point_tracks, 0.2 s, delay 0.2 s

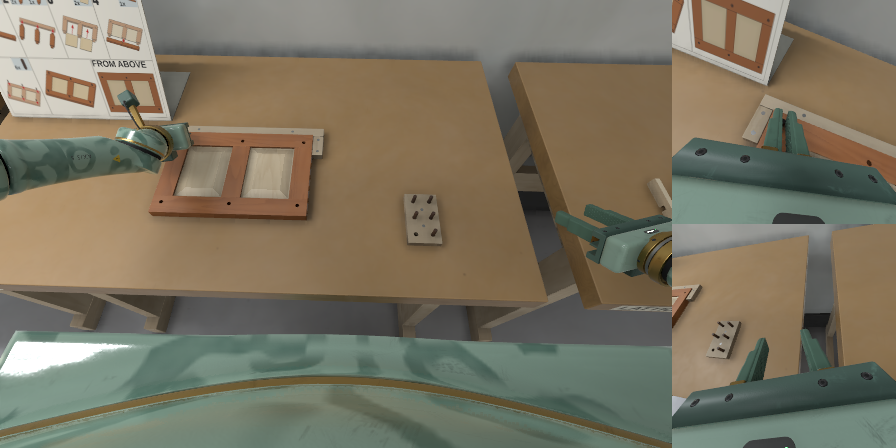R 406 -14 531, -20 -43 88, 97 -21 12, 46. L -376 -220 743, -14 -45 88, 99 -15 8, 7. Base. Camera 1469, 0 -47 -88
0: (655.7, 250.7, 0.425)
1: (560.1, 218.6, 0.527)
2: (594.7, 210.6, 0.535)
10: (156.0, 140.2, 0.637)
11: (180.2, 128.4, 0.745)
12: (168.6, 129.8, 0.742)
base: (0.000, 0.000, 0.000)

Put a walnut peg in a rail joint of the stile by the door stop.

0: (655.7, 250.7, 0.425)
1: (560.2, 218.6, 0.527)
2: (594.8, 210.6, 0.535)
10: (158.5, 144.2, 0.647)
11: (180.7, 132.1, 0.754)
12: (171.9, 133.2, 0.752)
